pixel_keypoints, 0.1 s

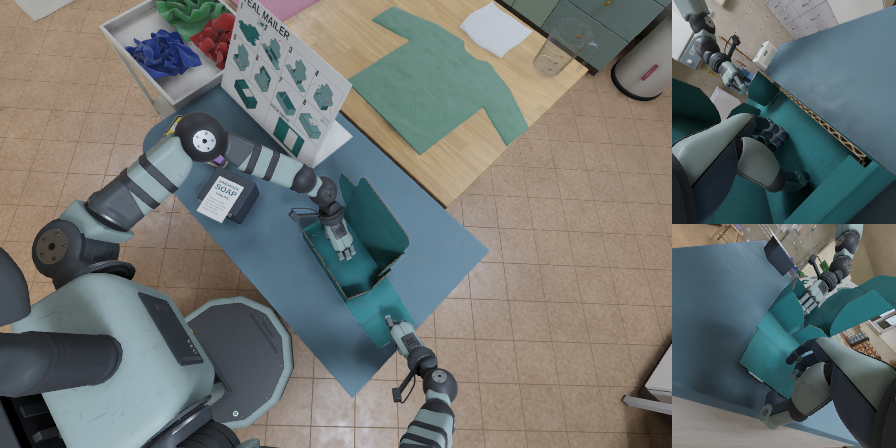R 145 284 910, -12 18 98, -38 -92 12, 29, tips 13 11 91, 13 68 92, 5 37 62, -8 34 55. L -1 65 975, -5 33 94, -51 -82 26, 48, tips 12 -9 104, 18 -70 105, 3 -68 105, -11 -70 102. Base. Camera 1814, 6 -33 -94

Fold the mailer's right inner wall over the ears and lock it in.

R570671506559677505550645506t500499500i500500500m500500500r500500500 L500517514491519511503550514t501499501i501497501m500502501r501500500 B500500500
